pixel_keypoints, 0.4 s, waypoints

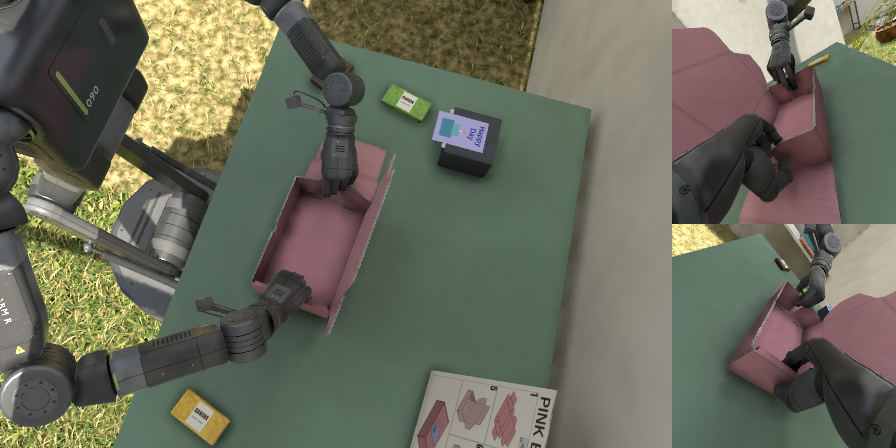R -93 149 1115, 15 32 94, 42 -88 23, 3, tips 15 35 123, 24 52 124, 6 54 123, -10 43 57, -22 41 51. L -22 -73 1204, -14 60 79, -5 -80 60, 0, tips 16 -36 106, 19 -52 109, 6 -46 62, -10 -43 56, -22 -41 51. Base. Camera 1153, 3 -33 -94

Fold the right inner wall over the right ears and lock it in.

R440590503452614504456603502t504529487i498490496m499487493r499500499l500500500 L497398510484444511484458509t500504500i500496500m500499501r500500500l500499500 B500500500
